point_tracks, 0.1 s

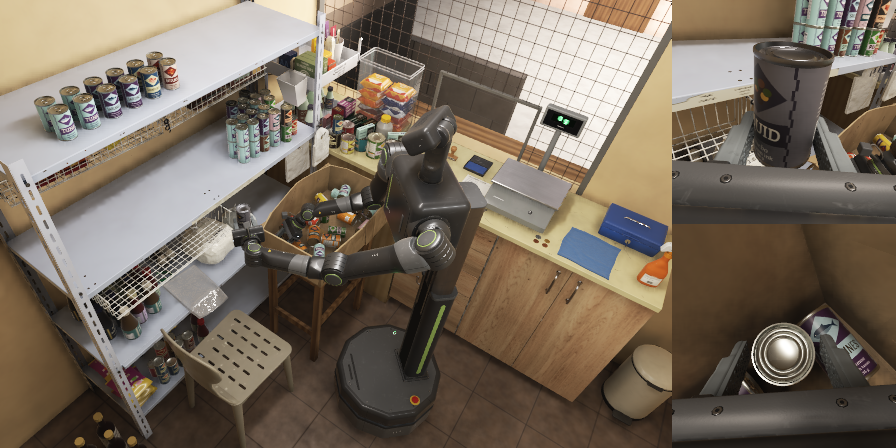R -258 89 2205, -65 68 34, -38 -67 64, 67. L -348 -12 1825, -32 -58 75, 95 -17 27, 52. Camera 2436, 7 -71 -70
0: (294.8, 224.6, 2.164)
1: (281.4, 249.4, 2.177)
2: (275.6, 236.0, 2.233)
10: (248.7, 238.9, 1.735)
11: (252.2, 218.1, 1.835)
12: (233.1, 221.4, 1.815)

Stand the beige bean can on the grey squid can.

0: (295.0, 224.8, 2.164)
1: (280.1, 246.3, 2.190)
2: (277.0, 239.0, 2.220)
10: (248.6, 238.9, 1.735)
11: (250.9, 218.3, 1.833)
12: (234.3, 221.1, 1.816)
